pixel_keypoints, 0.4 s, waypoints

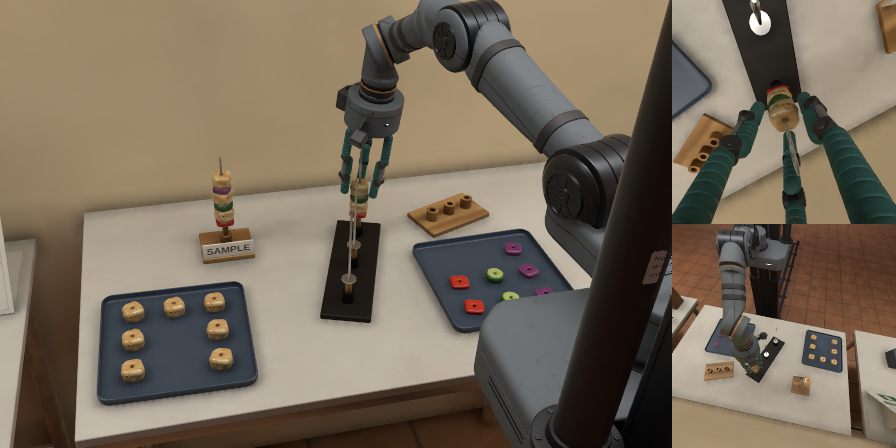R 46 -77 1491, -12 75 65, -91 18 -38, 47. Base. Camera 939, 2 -81 -58

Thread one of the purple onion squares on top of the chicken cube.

R538302466 B500500500
